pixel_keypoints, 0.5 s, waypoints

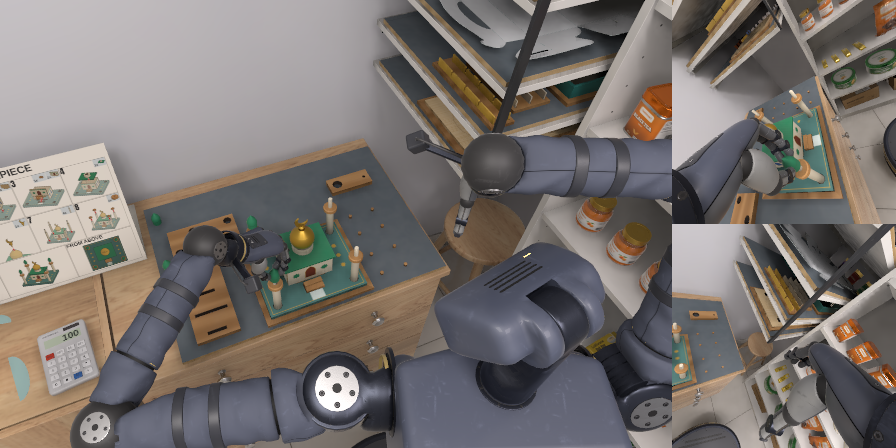R 220 -32 833, -2 61 79, 47 -69 55, 96, tips 15 -12 123, 21 106 124, 4 106 125, -13 107 122, -28 104 102. L -129 98 1063, 3 57 82, -73 58 -37, 13, tips 14 -31 124, 24 -59 126, 6 -59 125, -10 -43 56, -22 -42 51. Base. Camera 1077, 2 -61 -79

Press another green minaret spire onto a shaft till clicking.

R652389500 L429522502429578499445560503t500506500i500494500m500494500r500500500l501500501 B500500500
